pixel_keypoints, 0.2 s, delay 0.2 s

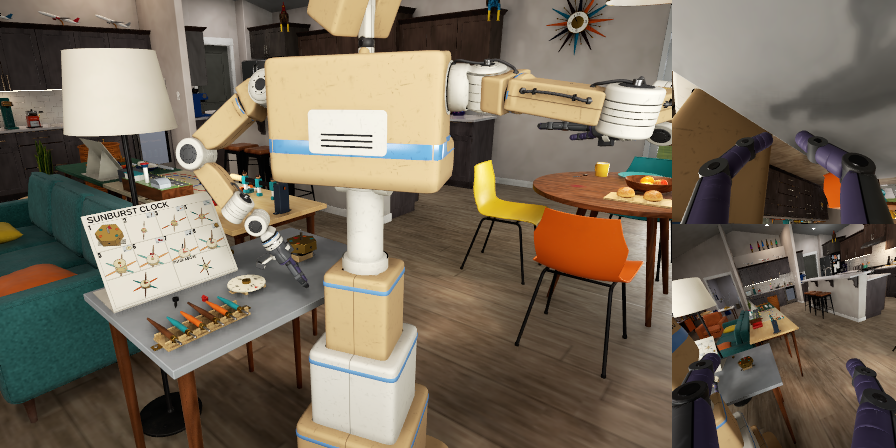R 580 -238 1153, -55 -11 83, 83 8 56, 126, tips 0 -74 146, 0 74 147. L -98 177 1379, 56 77 30, -18 -24 96, 23, tips 0 20 146, 0 -19 147. Base. Camera 637, -2 -95 -31

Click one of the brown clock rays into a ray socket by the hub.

R770357500706353500736369500 L418546452436594451433602458t500500500i500500500 B500500500
